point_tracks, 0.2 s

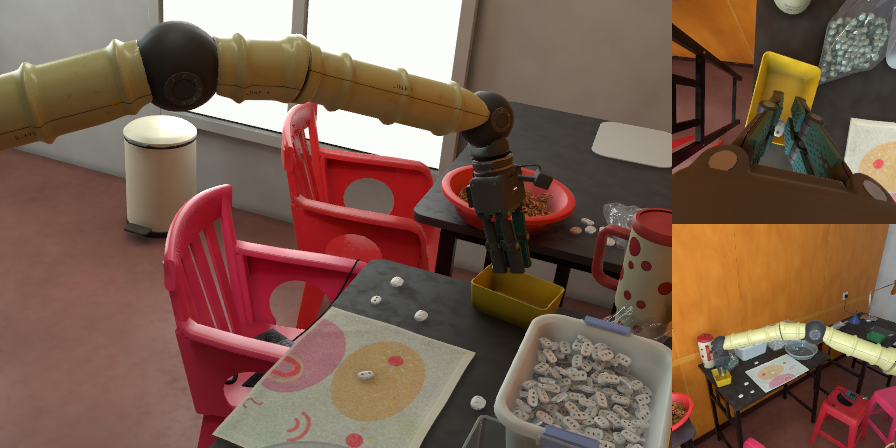R 279 57 1414, 22 94 26, -57 34 -75, 14. Camera 764, 7 -89 -45
0: (496.8, 187.2, 1.384)
1: (514.4, 254.8, 1.427)
2: (505.5, 262.6, 1.402)

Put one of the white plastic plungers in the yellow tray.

0: (492.1, 201.9, 1.399)
1: (509.0, 268.9, 1.441)
2: (501.7, 275.6, 1.420)
